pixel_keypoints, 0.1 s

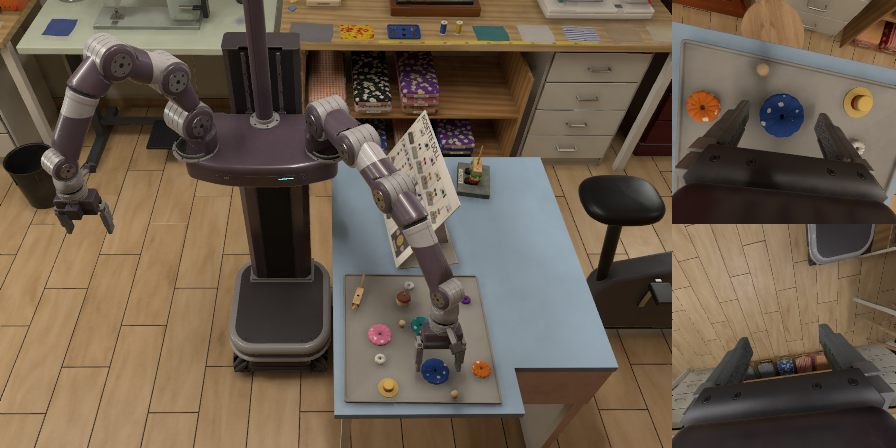R -642 9 1483, -1 66 75, 100 0 2, 94. L 260 360 1451, -1 87 49, -100 0 -2, 92. Base. Camera 1374, 1 -66 -75

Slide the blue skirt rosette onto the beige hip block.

R240456500 L605652501 B500500500
